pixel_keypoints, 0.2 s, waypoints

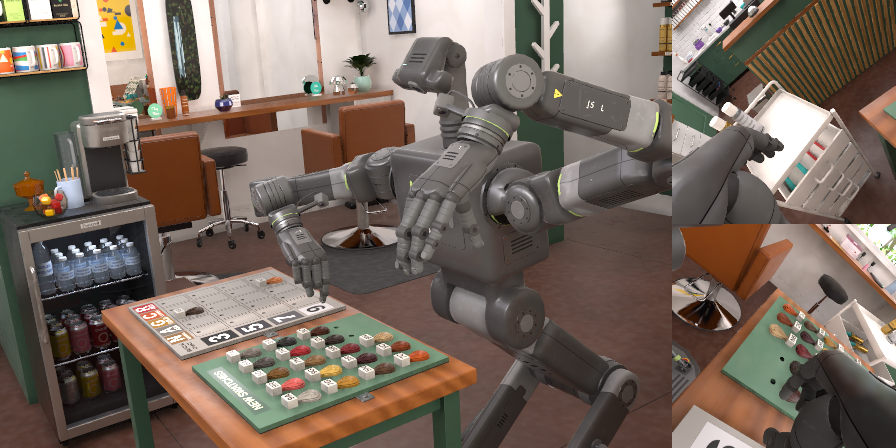R -41 141 1495, 10 97 22, 52 13 -84, 20, tips 15 22 125, 15 72 126, 6 44 74, -10 40 66, -21 39 59. L 133 33 929, 8 96 26, 84 -20 50, 96, tips 15 12 123, 21 -106 124, 4 -106 125, -13 -107 122, -28 -104 102. Base. Camera 1430, -8 -96 -26

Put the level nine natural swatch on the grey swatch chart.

R486527463489614459498618461t500500500i500500500m500499500r500500500l501500499 L599398500 B501500500
